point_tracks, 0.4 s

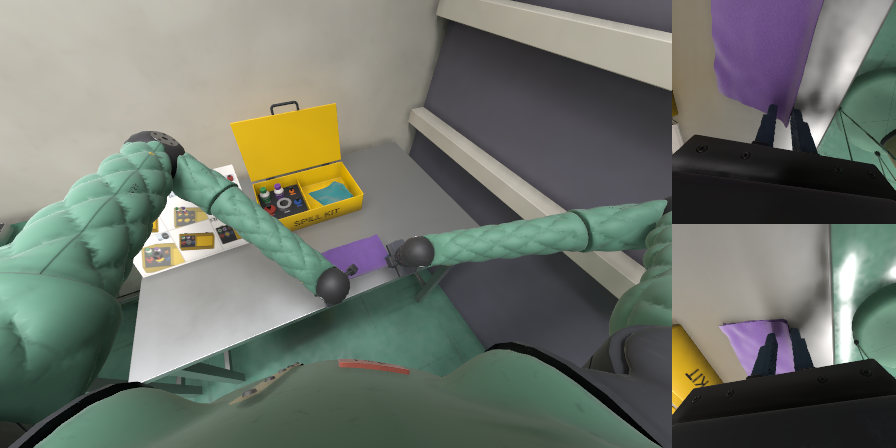R 196 137 816, -15 28 95, 34 91 -22, 20. L -39 212 758, -15 28 95, 35 91 -22, 20. Base. Head -5 52. Camera 755, 0 -61 -79
0: (403.1, 255.9, 0.702)
1: (386.6, 255.3, 0.820)
2: (391.0, 265.9, 0.811)
10: (327.5, 285.0, 0.644)
11: (325.5, 291.5, 0.754)
12: (321.5, 279.9, 0.763)
base: (0.000, 0.000, 0.000)
head: (-0.090, 0.905)

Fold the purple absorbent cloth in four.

0: (408.2, 257.6, 0.671)
1: (390.2, 257.0, 0.789)
2: (395.2, 267.8, 0.780)
10: (330.3, 287.4, 0.615)
11: (328.0, 294.1, 0.724)
12: (323.4, 282.1, 0.733)
